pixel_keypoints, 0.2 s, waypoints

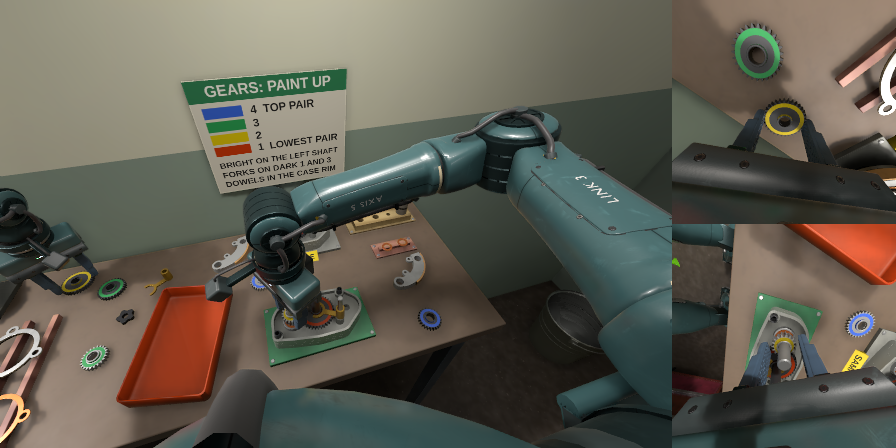R -76 146 470, -1 73 69, -71 -49 51, 39. L -539 113 577, -9 66 74, -68 51 -53, 52. Base. Camera 497, 0 -72 -69

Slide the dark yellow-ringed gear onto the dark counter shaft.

R444542460467632466444598468 L194515466218587474255558468
